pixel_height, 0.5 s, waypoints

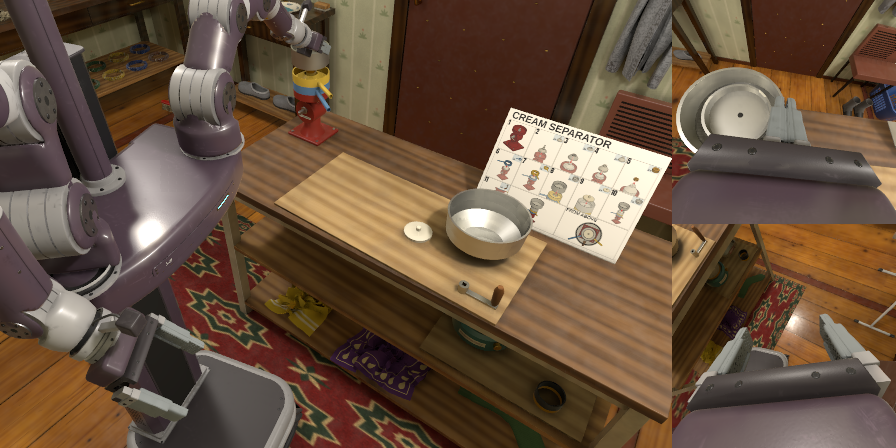R -211 624 350, 68 73 -1, -1 0 -100, 94. L -27 601 1474, 51 55 66, 79 0 -61, 3. Base. Camera 933, 1 68 74, 100 -1 0

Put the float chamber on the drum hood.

R183377309500500500500 L325056305502499505497 B500500500
